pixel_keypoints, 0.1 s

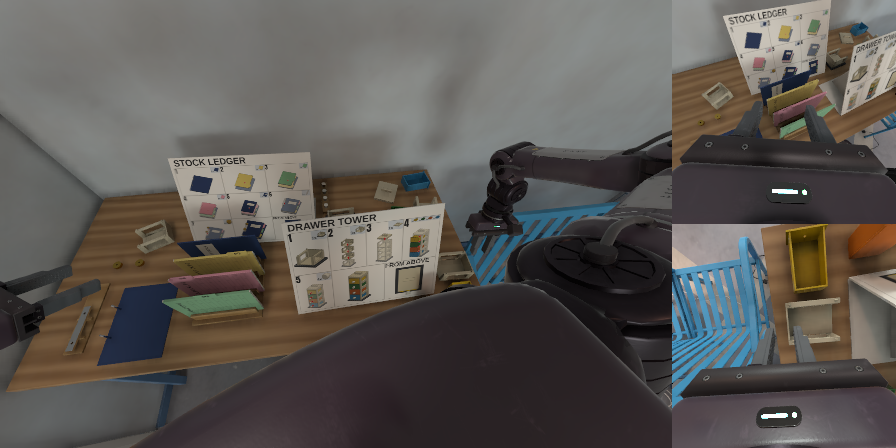R 429 76 748, 3 79 61, -100 6 -4, 26. L -438 95 421, 29 -26 92, 93 31 -21, 58. Base. Camera 769, 0 -56 -83

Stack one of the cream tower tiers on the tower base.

R655489505649537505631538504 L131649501 B500500500
